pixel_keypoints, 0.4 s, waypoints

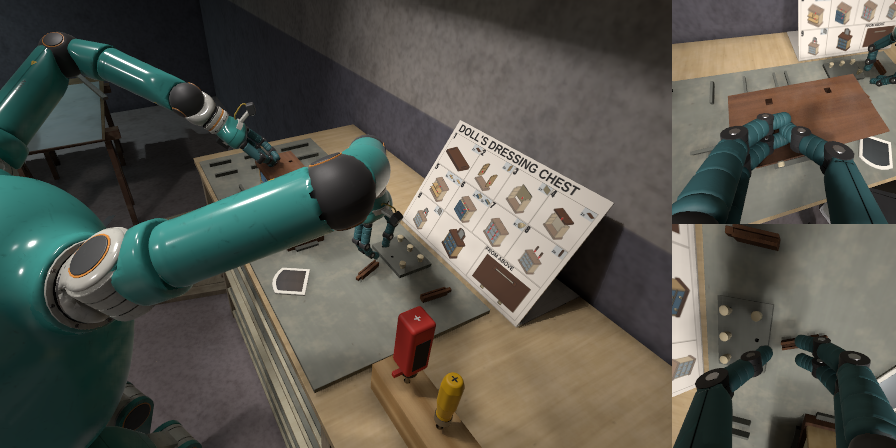R 96 50 937, 16 78 60, -77 48 -42, 24, tips 0 -21 146, 12 20 147, -12 20 146. L -158 -159 1033, 71 47 53, 20 59 -79, 0, tips 0 4 143, 12 -1 145, -12 0 144. Base. Camera 689, 0 -80 -60

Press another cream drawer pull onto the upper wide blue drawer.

R576470516573533509560539513t500500499i500500500m500501500 L396361501437407498435400504t500486492i500511494m500510495 B500500500
